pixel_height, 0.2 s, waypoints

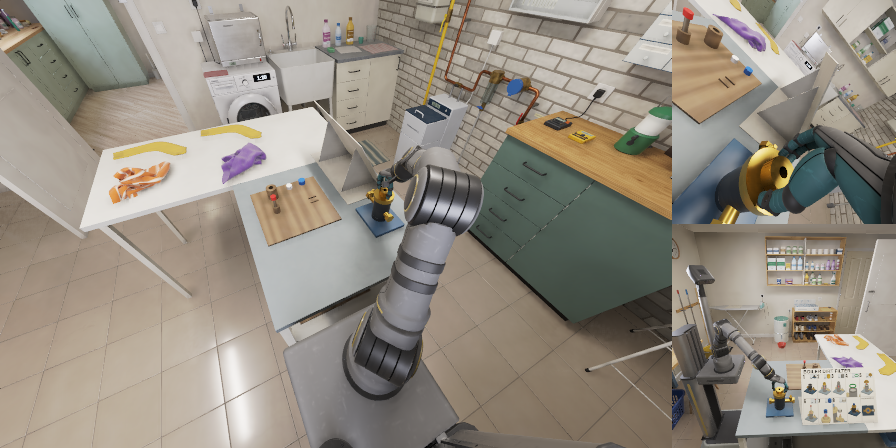R 171 547 611, 2 100 -1, -32 2 95, 46, tips 13 10 105, 18 68 105, 4 69 105. Base. Head -26 50. Camera 695, 0 77 64, 100 0 0

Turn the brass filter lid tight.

R384189151501425503497t500503500i500498500m500498500 B500500500 E500500
